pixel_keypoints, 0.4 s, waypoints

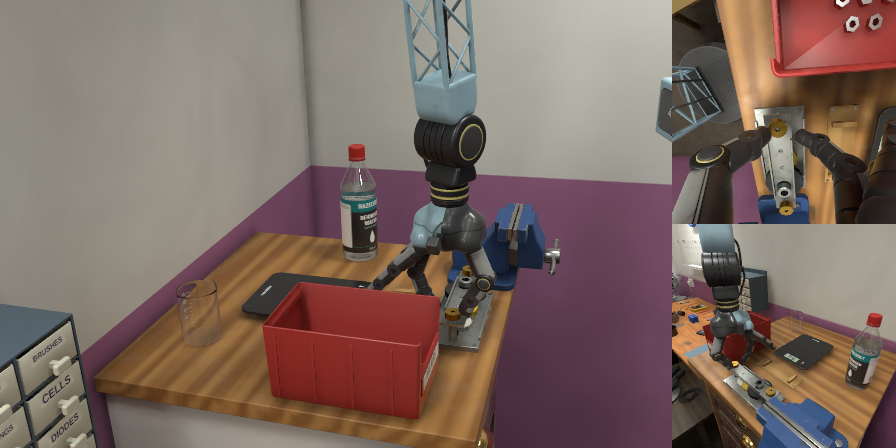R 187 127 1202, 5 93 37, -90 -12 43, 30, tips 0 -29 176, 30 125 157, 0 25 178, -30 124 157. Camera 643, -5 -93 -36

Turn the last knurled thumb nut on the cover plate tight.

R608515498622619499596612498t500502500i500500500m500500500
